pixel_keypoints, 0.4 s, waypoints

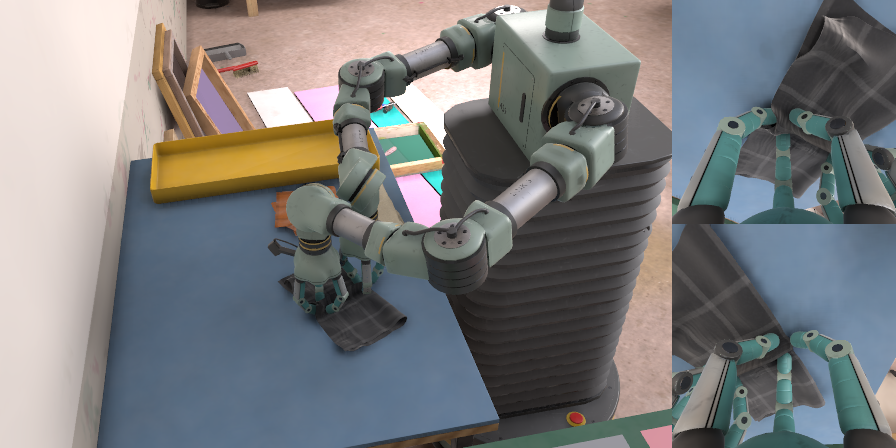R 58 115 1372, 6 78 62, 90 23 -37, 18, tips 0 -15 146, 15 9 147, -15 9 146. L -30 156 1328, 5 78 62, -8 -62 78, 19, tips 0 16 147, 14 -8 147, -17 -11 146. Base. Camera 961, -5 -78 -62

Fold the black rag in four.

R526517501523583499532587504t500507501i493496500m506497501 L481550503484614497485625508t500493500i492504499m505504500 B500500500
